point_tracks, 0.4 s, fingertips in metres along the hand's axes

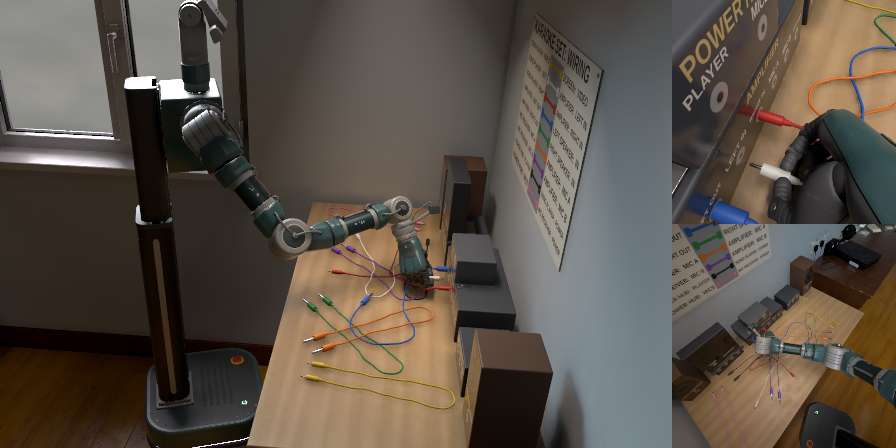R 268 158 1789, 50 68 54, -9 66 -75, 0, tips 17 35 106, 19 56 108, 7 45 62, -10 43 55, -22 42 50. Base. Camera 1767, 2 -89 -46
0: (412.2, 251.6, 1.724)
1: (430.7, 277.0, 1.797)
2: (430.8, 282.3, 1.781)
3 thumb: (0.017, 0.035, 0.106)
4 index: (0.019, 0.056, 0.108)
5 middle: (0.007, 0.045, 0.062)
6 ring: (-0.010, 0.043, 0.055)
7 little: (-0.022, 0.042, 0.050)
base: (0.000, 0.000, 0.000)

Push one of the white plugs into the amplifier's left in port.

0: (413.5, 251.8, 1.720)
1: (431.9, 277.3, 1.793)
2: (432.1, 282.5, 1.778)
3 thumb: (0.019, 0.045, 0.101)
4 index: (0.021, 0.045, 0.101)
5 middle: (0.007, 0.045, 0.063)
6 ring: (-0.010, 0.043, 0.056)
